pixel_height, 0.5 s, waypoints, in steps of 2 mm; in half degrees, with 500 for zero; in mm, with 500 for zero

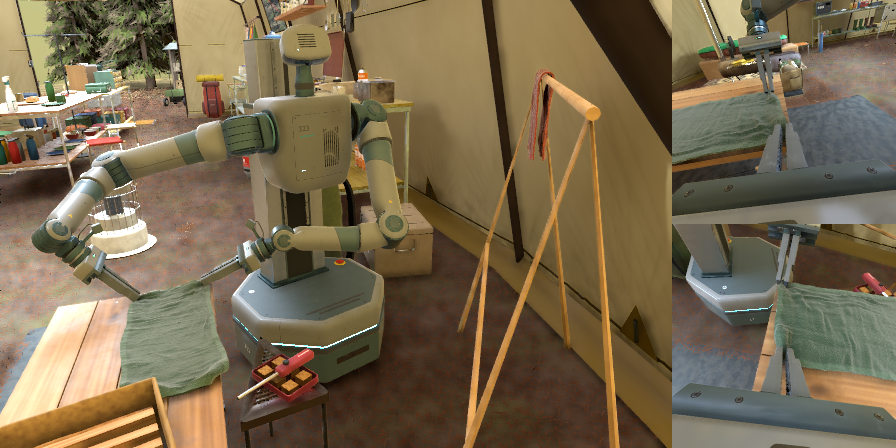R -587 613 1162, 60 78 19, 30 0 -95, 7. L -406 614 1245, -89 39 -23, -24 1 97, 8. Camera 1084, -1 34 94, 100 4 0

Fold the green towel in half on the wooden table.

R125261285499510507495 L198249284496502516499
